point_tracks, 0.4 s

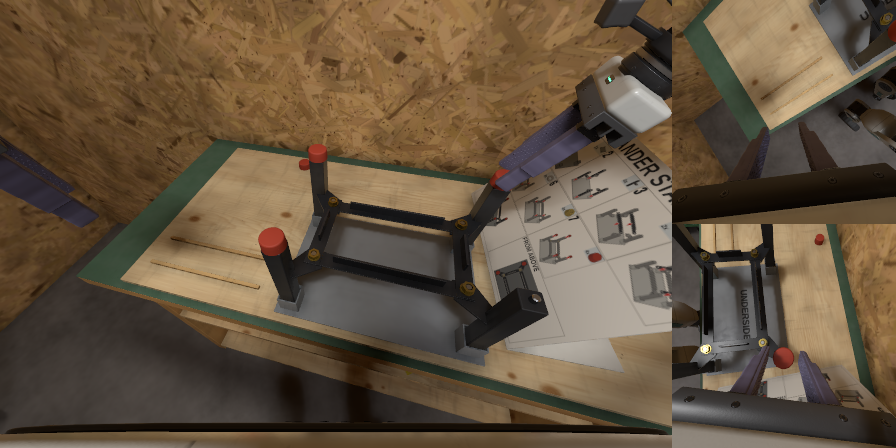R 293 -88 415, -34 46 82, 48 -67 57, 50. L -339 -29 310, -8 46 89, 77 59 -23, 50. Base. Head 0 50. Camera 505, 0 -64 -77
0: (593.1, 112.4, 0.317)
1: (505.9, 182.8, 0.395)
2: (509.2, 160.2, 0.435)
10: (-61.1, 122.6, 0.203)
11: (82.1, 216.5, 0.301)
12: (53.4, 184.8, 0.318)
base: (0.000, 0.000, 0.000)
head: (0.001, 0.874)

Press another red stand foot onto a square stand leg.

0: (596.4, 101.5, 0.308)
1: (507.8, 169.6, 0.397)
2: (509.4, 159.0, 0.416)
10: (-61.1, 122.8, 0.204)
11: (82.0, 216.6, 0.302)
12: (53.4, 184.9, 0.318)
